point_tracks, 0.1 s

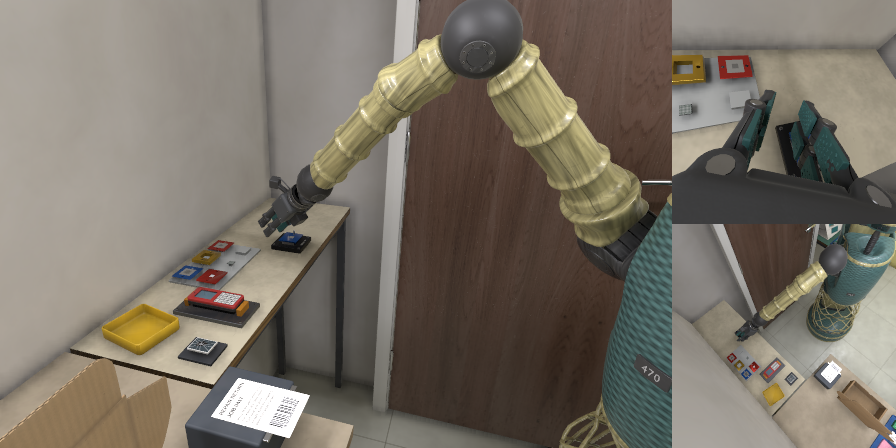R -171 0 1179, -53 41 74, 69 -29 66, 32. Base. Camera 548, 1 -92 -39
0: (292.3, 203.1, 1.090)
1: (264.1, 225.8, 1.161)
2: (279.4, 220.3, 1.196)
base: (0.000, 0.000, 0.000)

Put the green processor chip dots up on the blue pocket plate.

0: (281.7, 206.9, 1.069)
1: (257.3, 227.5, 1.152)
2: (274.6, 222.7, 1.181)
